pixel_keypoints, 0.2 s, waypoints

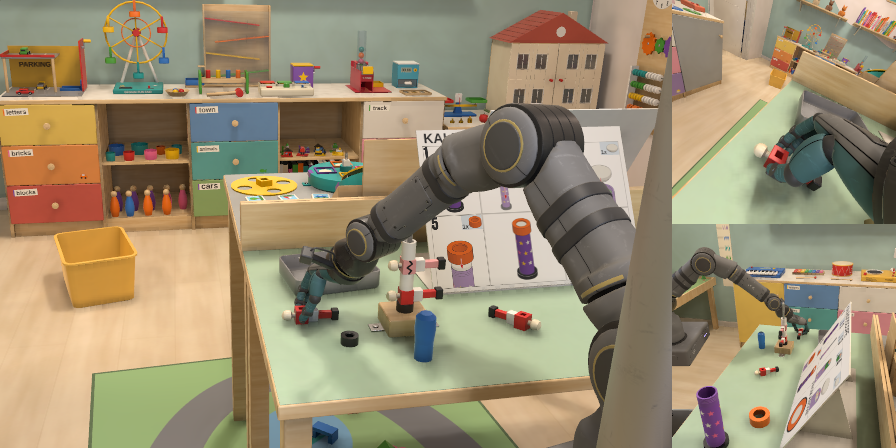R -54 142 1175, -41 88 24, -17 -34 92, 16, tips 13 24 104, 18 52 105, 3 53 105. Base. Camera 547, 3 -94 -34

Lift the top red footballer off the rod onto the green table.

R496533500467634506466625494t501513497i499491497m500495498
